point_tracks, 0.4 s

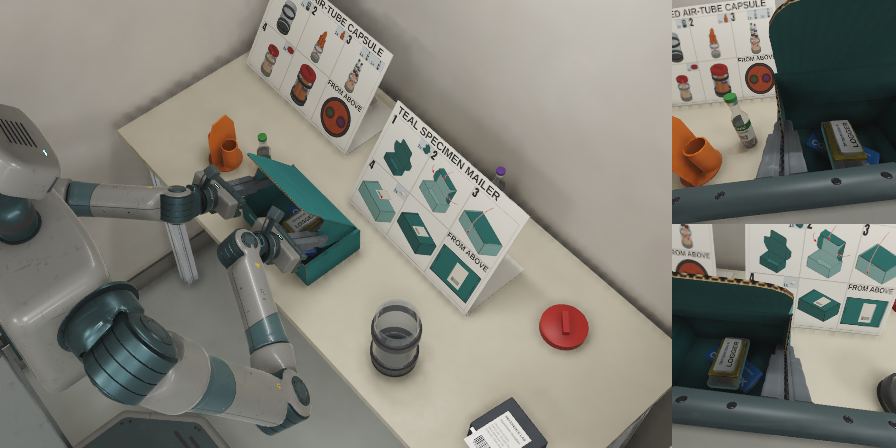R -36 33 2115, 62 -8 78, 61 67 -42, 2. L -171 -101 2224, 67 -23 70, 67 59 -44, 2. Base. Camera 2697, -1 -55 -83
0: (283.3, 242.7, 2.021)
1: (316.0, 234.4, 2.119)
2: (321.9, 241.1, 2.110)
10: (223.9, 190.7, 2.140)
11: (265.4, 182.7, 2.219)
12: (259.3, 177.3, 2.229)
base: (0.000, 0.000, 0.000)

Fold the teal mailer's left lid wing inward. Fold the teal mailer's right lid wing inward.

0: (278.0, 254.7, 2.039)
1: (313.8, 240.9, 2.129)
2: (319.1, 247.0, 2.121)
10: (220.6, 201.1, 2.157)
11: (263.1, 187.6, 2.228)
12: (257.7, 182.7, 2.237)
